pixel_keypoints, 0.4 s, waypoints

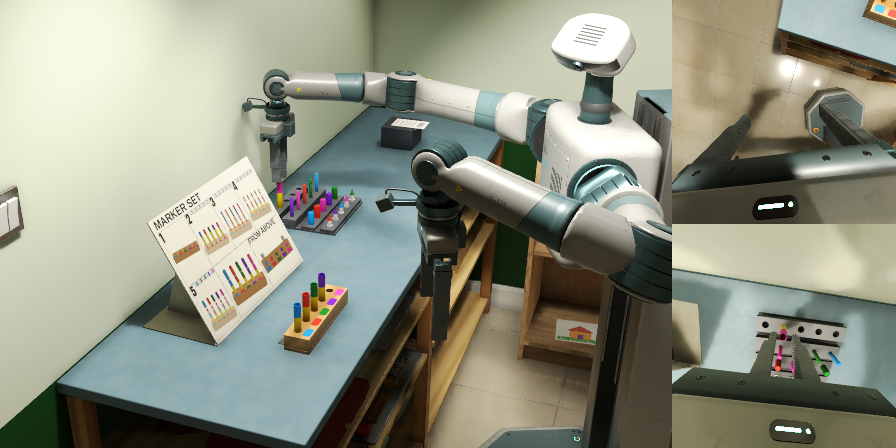R -157 -134 2419, 0 91 42, 36 -40 85, 28. L 162 144 1456, 1 90 43, -4 -43 90, 128. Base. Camera 1836, 0 -90 -43

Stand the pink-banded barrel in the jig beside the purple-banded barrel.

R442383505 L598531500
